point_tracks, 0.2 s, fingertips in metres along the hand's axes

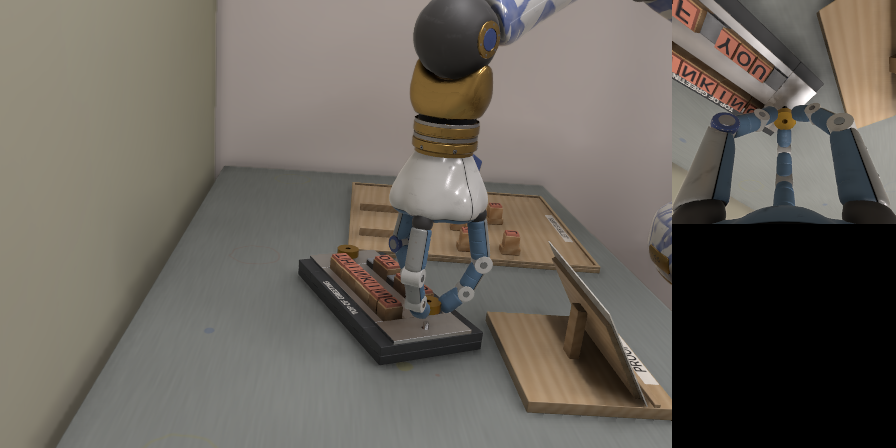R 91 73 701, -6 94 32, 53 30 -79, 19, tips 0 -17 145, 16 9 146, -15 9 145. Base. Camera 347, 6 -94 -32
0: (439.5, 179.7, 0.662)
1: (414.3, 289.4, 0.716)
2: (439.6, 304.7, 0.685)
3 thumb: (0.000, -0.017, 0.145)
4 index: (0.016, 0.009, 0.146)
5 middle: (-0.015, 0.009, 0.145)
base: (0.000, 0.000, 0.000)

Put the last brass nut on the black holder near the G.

0: (438.4, 189.3, 0.665)
1: (413.6, 298.1, 0.719)
2: (438.0, 313.2, 0.689)
3 thumb: (0.000, 0.010, 0.128)
4 index: (-0.017, -0.010, 0.119)
5 middle: (0.018, -0.011, 0.119)
